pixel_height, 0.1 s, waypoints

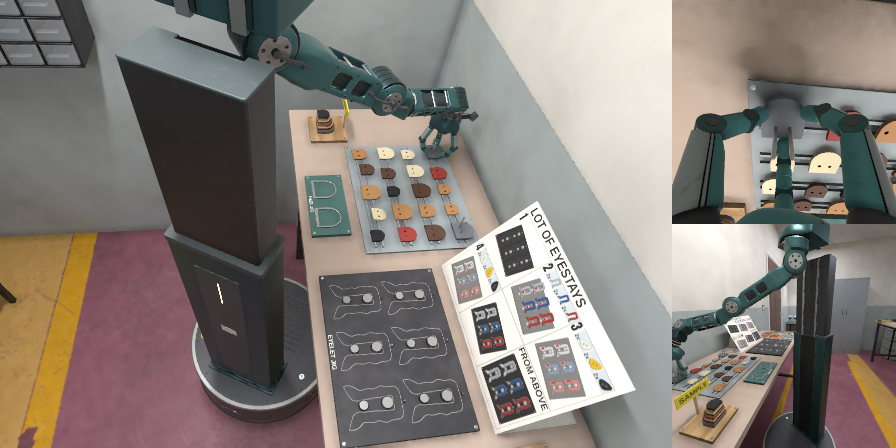R 411 948 1042, 0 100 -1, -30 0 -96, 43, tips 0 -29 151, 26 15 152, -26 15 152. Base. Camera 979, 8 80 60, 100 -10 0

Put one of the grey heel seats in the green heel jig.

R426146051500500500485t500506498i488493495m512493495 B500500500
